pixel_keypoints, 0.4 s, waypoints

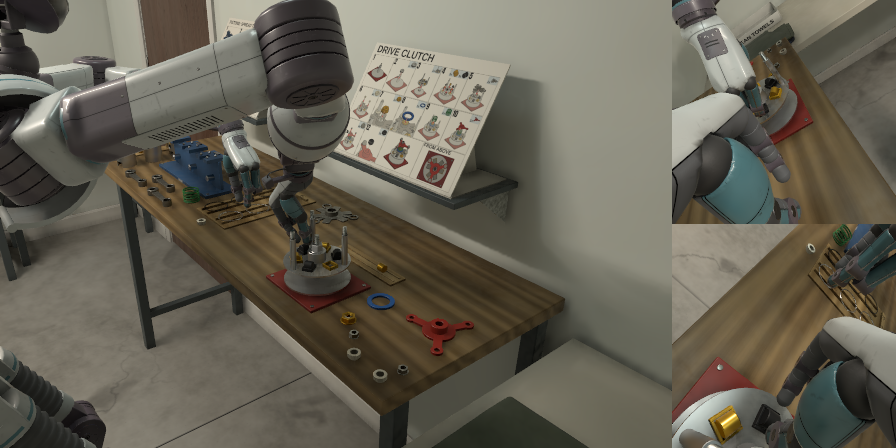R -82 29 1350, 35 87 34, -57 -10 82, 10, tips 22 37 153, 25 78 154, 8 56 79. L -237 -67 1475, 0 90 43, -65 -33 69, 8, tips 21 -38 153, 23 -79 155, 9 -54 93. Base. Camera 702, 0 -91 -42

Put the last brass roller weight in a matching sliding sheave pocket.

R443402481464475483460473479t500501500i499501501m500499507 L404394500403456502411463498t500500500i499501500m500500500 B500500500
